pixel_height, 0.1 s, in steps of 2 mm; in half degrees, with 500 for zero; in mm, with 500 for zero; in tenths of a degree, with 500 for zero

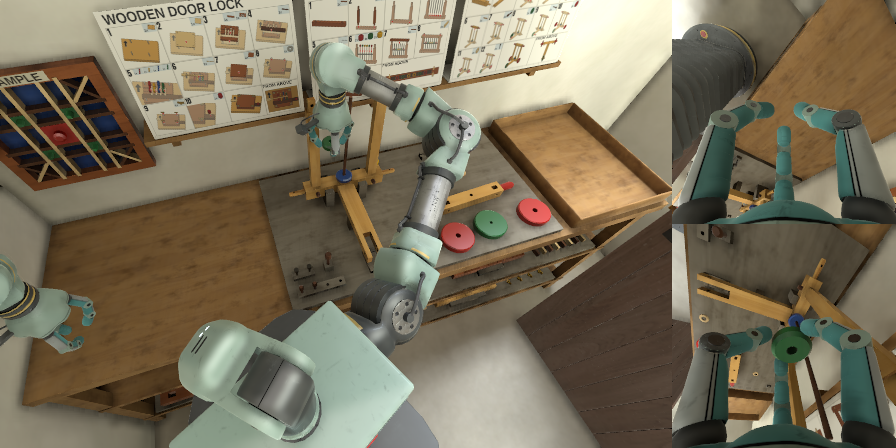R -1 615 667, 0 99 10, -18 -10 98, 42, tips 0 -24 144, 30 12 145, -29 12 146. L -524 705 210, 0 100 0, -100 0 2, 27, tips 0 22 146, 19 -11 146, -19 -11 146. Base. Camera 1780, 1 83 56, 100 -2 0

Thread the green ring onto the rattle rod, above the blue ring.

R347121603498507501485t500500500i489498497m511498497 L075329537500500500501t500500500i500500500m501500500 B500500500
